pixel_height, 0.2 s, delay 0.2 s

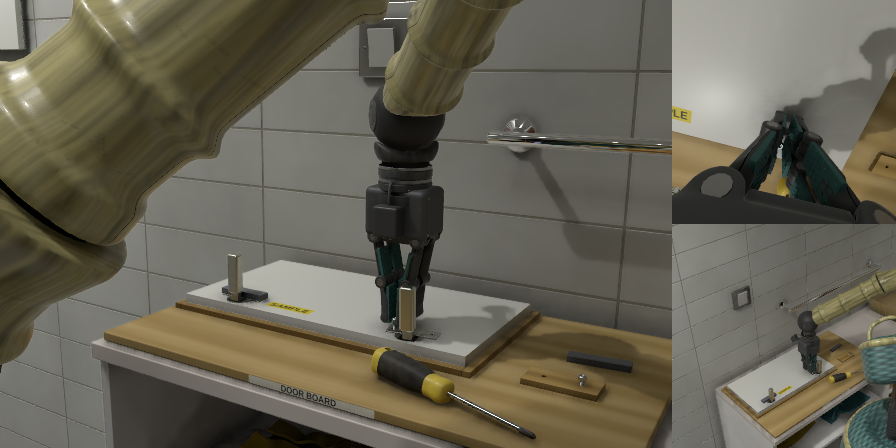R 82 283 855, 0 100 0, 84 0 -54, 7. Camera 344, 0 21 98, 100 0 0

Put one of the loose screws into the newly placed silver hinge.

R400308058500500500493
